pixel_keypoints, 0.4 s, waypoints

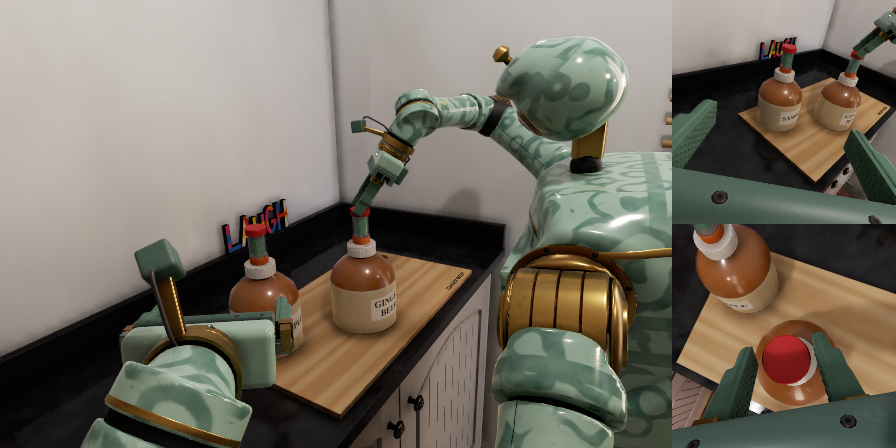R 47 -39 909, -51 81 29, 1 -33 94, 48. L -116 90 454, -11 -13 99, 99 -4 11, 110. Base. Camera 1450, -6 -94 -33

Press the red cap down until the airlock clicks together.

R553386495522470495520455495 L363708500 B500500500
